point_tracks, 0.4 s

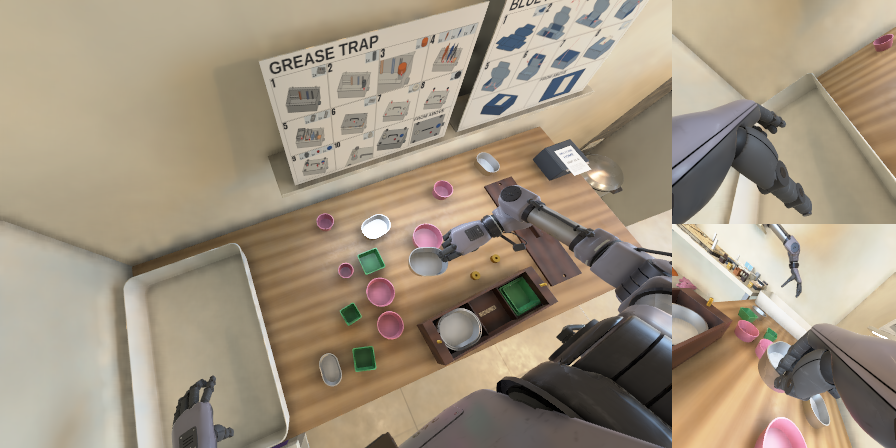R 332 97 831, -32 46 83, -85 25 -47, 0, tips 15 42 124, 21 54 125, 5 53 126, -12 43 55, -28 40 51. L -265 412 620, -7 28 96, 51 83 -21, 96, tips 15 12 123, 26 -105 124, 5 -106 125, -16 -106 122, -40 -102 103. Base. Head -31 68. Camera 1731, 0 -38 -92
0: (475.1, 239.1, 0.731)
1: (447.5, 254.4, 0.835)
2: (443.2, 256.4, 0.826)
3: (0.015, 0.042, 0.124)
4: (0.021, 0.054, 0.125)
5: (0.005, 0.053, 0.126)
6: (-0.012, 0.043, 0.055)
7: (-0.028, 0.040, 0.051)
10: (194.7, 429.7, 0.505)
11: (228.4, 432.0, 0.608)
12: (206.4, 381.8, 0.632)
13: (0.015, 0.012, 0.123)
14: (0.026, -0.105, 0.124)
15: (0.005, -0.106, 0.125)
16: (-0.016, -0.106, 0.122)
17: (-0.040, -0.102, 0.103)
base: (0.000, 0.000, 0.000)
head: (-0.548, 1.179)

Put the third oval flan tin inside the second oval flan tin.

0: (498.0, 270.1, 0.701)
1: (468.9, 285.8, 0.800)
2: (466.1, 290.0, 0.789)
3: (0.021, 0.081, 0.101)
4: (0.019, 0.033, 0.114)
5: (0.005, 0.033, 0.113)
6: (-0.012, 0.043, 0.056)
7: (-0.027, 0.040, 0.051)
10: (194.6, 429.7, 0.505)
11: (228.3, 432.0, 0.608)
12: (206.3, 381.9, 0.632)
head: (-0.545, 1.179)
